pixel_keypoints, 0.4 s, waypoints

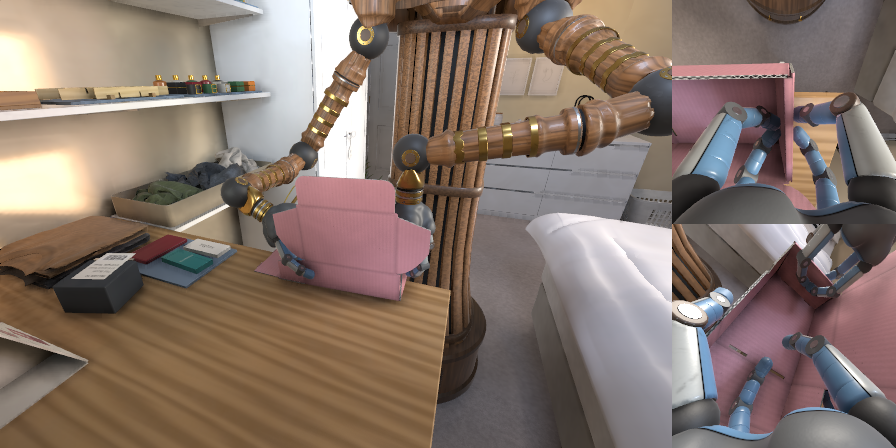R -34 76 820, 82 57 -4, -36 47 -80, 168, tips 0 -100 179, 10 0 179, 0 88 179, -40 0 175. L 162 110 765, 1 91 42, 92 -18 36, 23, tips 0 27 170, 15 -5 168, 4 -15 167, -22 6 168. Base. Camera 1235, -1 -91 -42

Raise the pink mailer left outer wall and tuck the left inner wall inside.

R449506503500516505470577499t500500500i500500500m500500500r483501504 L568503502576563509552573495t500514507i524504510m496476510r482497509 B500500500
